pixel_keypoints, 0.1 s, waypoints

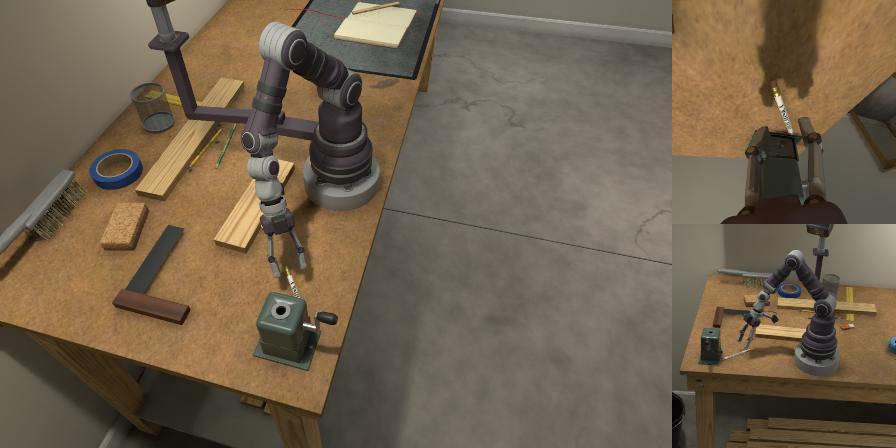R -86 74 836, 17 88 44, 93 -29 22, 36. Camera 1646, -2 -64 -77

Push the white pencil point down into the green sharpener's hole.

R437479510437572511466558510
